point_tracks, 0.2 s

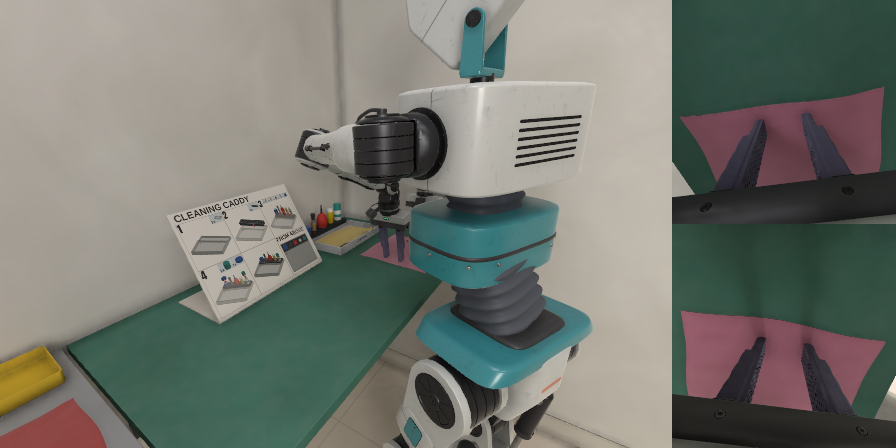R 324 55 1245, -6 98 18, 77 17 -61, 46. L 198 107 1103, 16 89 43, -76 -17 62, 46. Base. Camera 480, -5 -95 -32
0: (422.5, 206.4, 1.223)
1: (411.1, 235.6, 1.265)
2: (427.0, 238.8, 1.225)
10: (389.8, 223.3, 1.051)
11: (384.5, 252.2, 1.124)
12: (401.3, 256.6, 1.083)
base: (0.000, 0.000, 0.000)

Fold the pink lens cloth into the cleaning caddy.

0: (422.4, 208.4, 1.226)
1: (411.1, 237.3, 1.269)
2: (426.9, 240.7, 1.228)
10: (389.8, 225.2, 1.054)
11: (384.5, 254.0, 1.127)
12: (401.2, 258.4, 1.086)
